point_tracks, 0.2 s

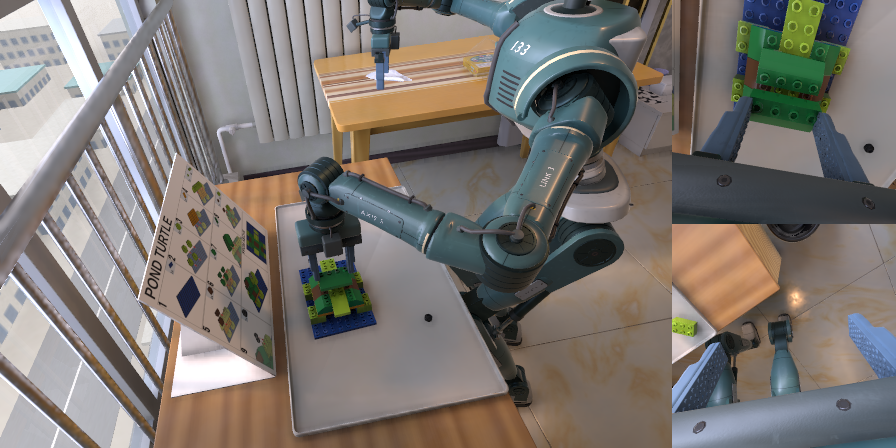R 132 -416 1174, 8 76 64, 19 -64 74, 110. L -6 88 808, 9 76 64, 97 -21 12, 56. Base. Camera 700, -8 -76 -64
0: (381.4, 30.3, 1.097)
1: (379.2, 84.6, 1.126)
2: (384.4, 67.0, 1.222)
10: (326.0, 221.2, 0.731)
11: (351.2, 264.3, 0.812)
12: (312.9, 273.0, 0.803)
base: (0.000, 0.000, 0.000)

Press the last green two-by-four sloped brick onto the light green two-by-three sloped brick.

0: (381.4, 30.3, 1.097)
1: (379.2, 84.5, 1.126)
2: (384.3, 67.0, 1.222)
10: (326.7, 222.5, 0.732)
11: (349.1, 265.8, 0.813)
12: (315.7, 273.4, 0.805)
